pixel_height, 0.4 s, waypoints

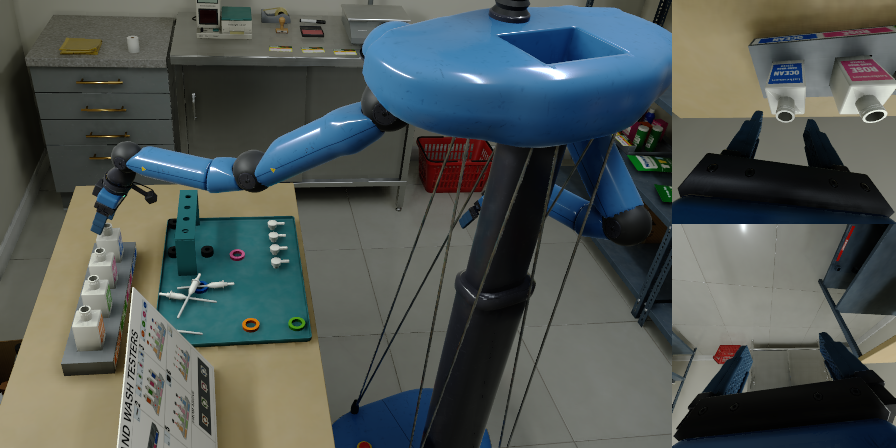R 479 1031 1510, -22 85 47, -90 0 -43, 94. L -535 1005 1363, -41 91 5, -14 0 -99, 58. Base. Camera 1160, 4 58 81, 100 -7 0

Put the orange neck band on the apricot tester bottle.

R478218129 L105218167501493498504 B500500500
